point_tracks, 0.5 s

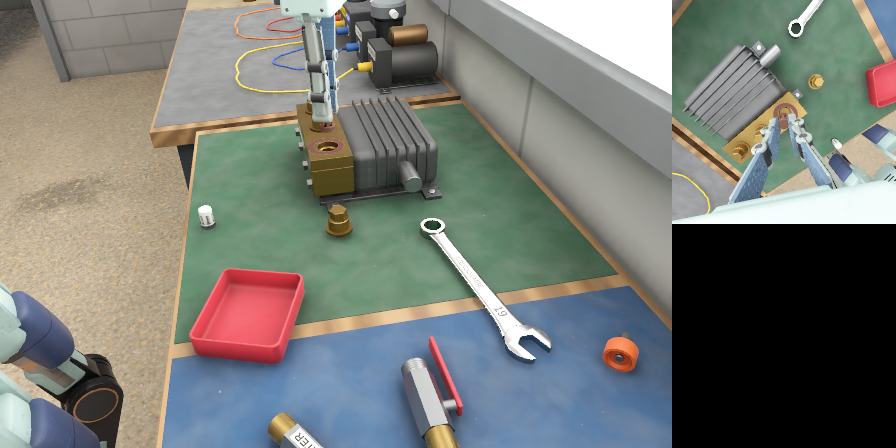R -15 -164 715, 6 81 58, -28 57 -77, 16. Base. Camera 1275, -6 -81 -58
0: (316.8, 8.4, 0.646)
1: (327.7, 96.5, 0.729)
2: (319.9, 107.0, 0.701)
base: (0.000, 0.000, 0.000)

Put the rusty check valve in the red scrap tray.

0: (315.4, 7.9, 0.640)
1: (324.6, 99.1, 0.717)
2: (320.2, 104.9, 0.702)
